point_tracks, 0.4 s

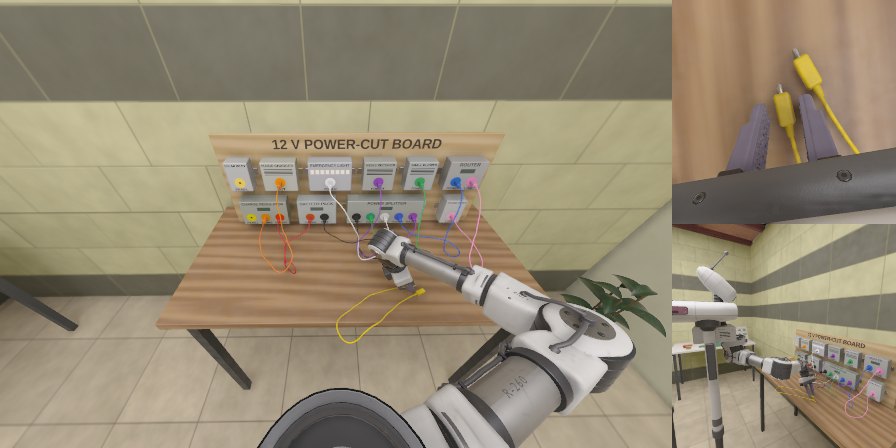R 233 191 722, 49 62 61, 10 65 -75, 27. Base. Camera 1437, 0 -76 -65
0: (395.3, 263.0, 0.649)
1: (404.9, 276.1, 0.740)
2: (410.0, 288.6, 0.704)
base: (0.000, 0.000, 0.000)

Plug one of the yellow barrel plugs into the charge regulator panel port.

0: (394.8, 264.5, 0.653)
1: (405.9, 280.7, 0.734)
2: (408.0, 286.1, 0.719)
